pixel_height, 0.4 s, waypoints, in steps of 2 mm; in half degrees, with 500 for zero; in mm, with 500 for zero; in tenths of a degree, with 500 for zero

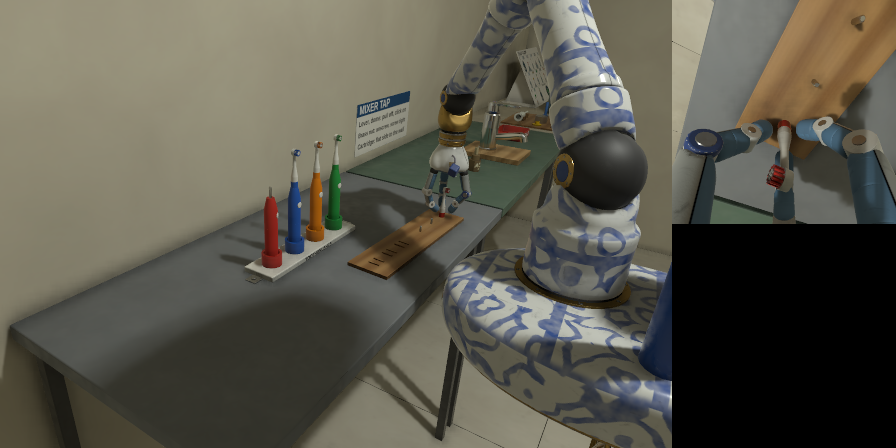R 270 437 1093, 0 100 0, -81 0 59, 26, tips 0 -21 146, 19 11 146, -18 11 146. Base. Camera 1274, 1 41 91, 100 -4 0

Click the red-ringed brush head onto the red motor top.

R442206416500500500488t500505500i495497500m505497500 B500500500
